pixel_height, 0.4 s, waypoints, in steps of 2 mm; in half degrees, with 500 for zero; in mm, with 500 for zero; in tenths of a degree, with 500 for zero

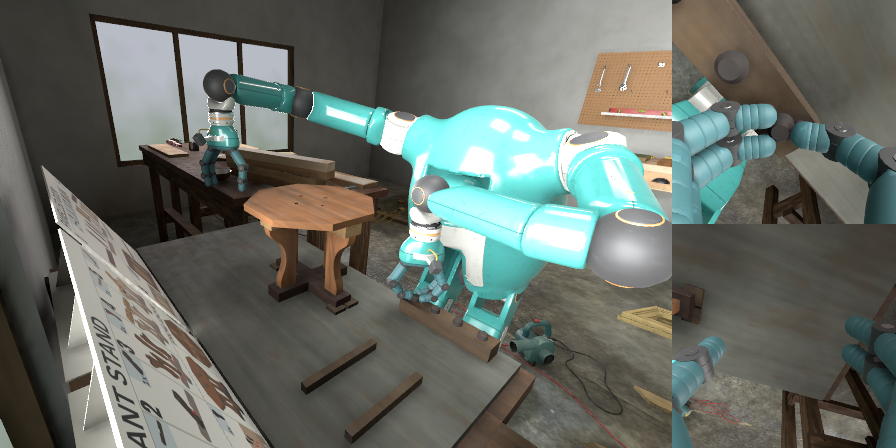R -275 230 847, 1 100 -1, -90 1 44, 87, tips 0 -53 145, 12 52 146, -12 52 147. L 190 400 604, 1 100 -1, -100 1 -5, 9, tips 0 13 128, 12 -13 130, -12 -13 130. Base. Camera 1248, 2 36 93, 100 -5 0

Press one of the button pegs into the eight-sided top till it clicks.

R225182509500500500501t500500500i500500500m500500500 L415290434500500500491t500492496i500508496m500508496
